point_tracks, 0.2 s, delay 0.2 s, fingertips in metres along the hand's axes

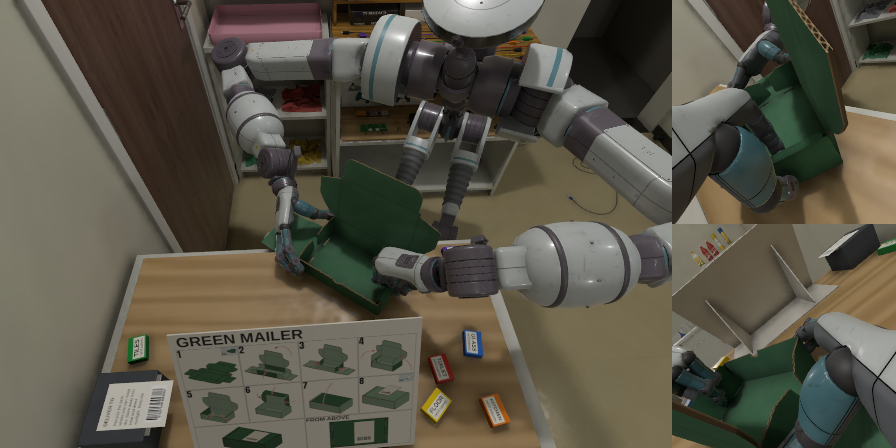R -33 47 929, 79 61 1, -52 68 -52, 119, tips 21 -33 141, 30 149 141, 6 149 142. L 122 139 865, -7 57 82, 86 45 -24, 7, tips 22 -37 152, 24 -73 153, 9 -57 78. Base. Camera 818, 1 -61 -79
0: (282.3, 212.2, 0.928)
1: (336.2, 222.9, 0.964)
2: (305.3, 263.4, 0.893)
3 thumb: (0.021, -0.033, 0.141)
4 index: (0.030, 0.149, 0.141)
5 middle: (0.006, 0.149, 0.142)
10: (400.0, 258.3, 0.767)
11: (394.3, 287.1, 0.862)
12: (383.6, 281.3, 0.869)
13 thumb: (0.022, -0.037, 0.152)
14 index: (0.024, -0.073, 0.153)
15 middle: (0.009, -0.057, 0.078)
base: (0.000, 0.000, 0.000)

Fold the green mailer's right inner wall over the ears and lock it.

0: (283.0, 213.8, 0.926)
1: (337.0, 224.4, 0.963)
2: (306.2, 265.1, 0.891)
3 thumb: (0.021, -0.023, 0.146)
4 index: (0.030, 0.141, 0.145)
5 middle: (0.006, 0.146, 0.143)
10: (400.0, 258.3, 0.767)
11: (392.8, 286.3, 0.863)
12: (384.9, 282.0, 0.868)
13 thumb: (0.024, -0.042, 0.152)
14 index: (0.025, -0.070, 0.151)
15 middle: (0.008, -0.057, 0.079)
